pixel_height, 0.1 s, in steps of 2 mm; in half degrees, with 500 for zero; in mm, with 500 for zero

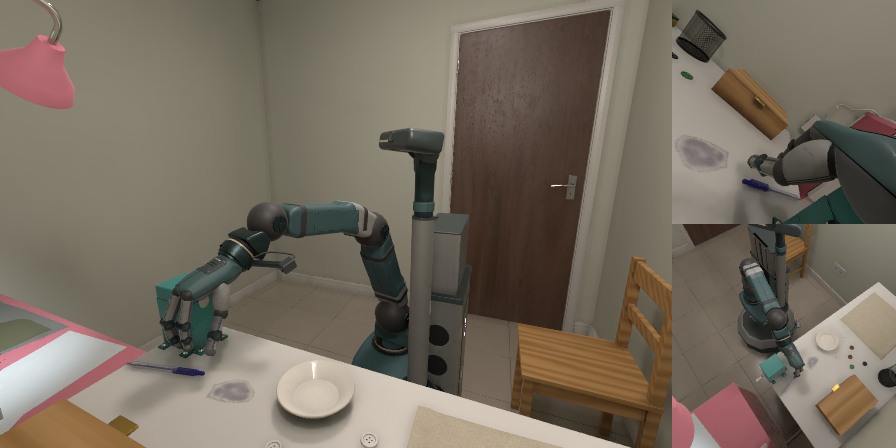R -236 291 452, -25 94 -24, -56 -34 -75, 2, tips 53 36 120, 21 52 124, 4 55 126. Camera 1295, -1 23 97, 100 2 0

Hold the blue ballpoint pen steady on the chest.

R188347497500499501501t499500500i500500500m500500500
